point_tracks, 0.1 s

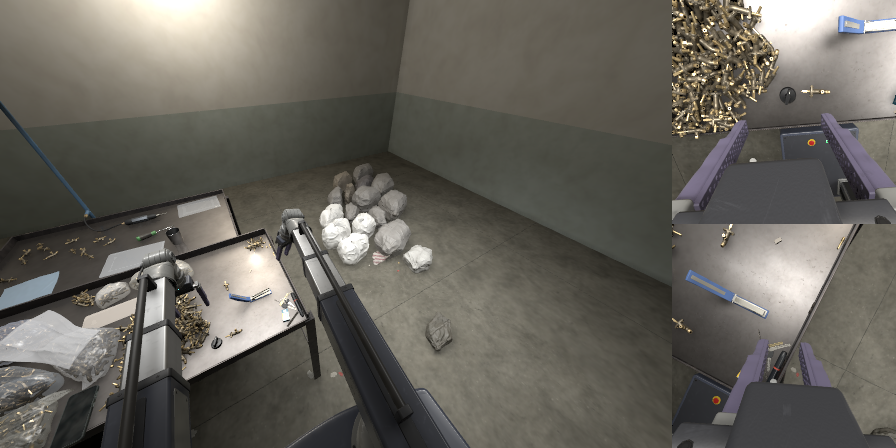R -231 134 964, -31 66 68, 63 -40 67, 33. L -501 294 782, 0 79 62, 87 -30 39, 80. Camera 1642, 0 -79 -61
0: (286.0, 237.0, 0.882)
1: (276.5, 257.3, 0.946)
2: (286.2, 251.2, 0.982)
10: (176.5, 286.0, 0.708)
11: (207.1, 300.9, 0.802)
12: (175.0, 313.7, 0.763)

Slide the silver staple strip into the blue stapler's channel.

0: (278.8, 231.8, 0.899)
1: (267.6, 251.3, 0.960)
2: (276.6, 245.1, 0.999)
10: (175.7, 294.9, 0.683)
11: (207.4, 309.2, 0.776)
12: (174.2, 323.0, 0.737)
